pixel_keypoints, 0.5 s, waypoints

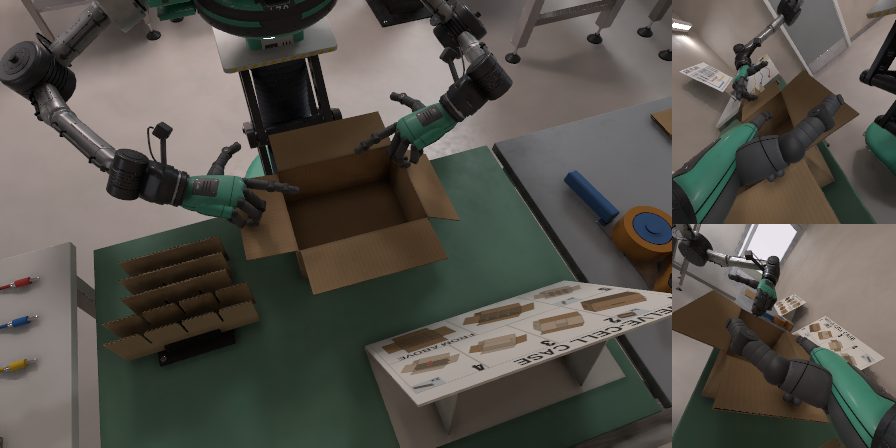R -151 -24 814, 40 43 81, 91 -16 -37, 38, tips 115 41 50, 26 144 97, 5 45 116, -11 46 115, -21 38 54. L 133 -138 897, -15 56 81, 93 -19 31, 39, tips 115 -41 51, 27 -143 97, 5 -46 115, -11 -46 115, -17 -40 55. Base. Camera 812, -1 -52 -85

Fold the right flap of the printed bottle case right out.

R400450591432497571452492567t500500500i499499501m500499500r500499500 L581334506574398505552403507t500500500i500500500m500501502r499500499l500500500 B500500500
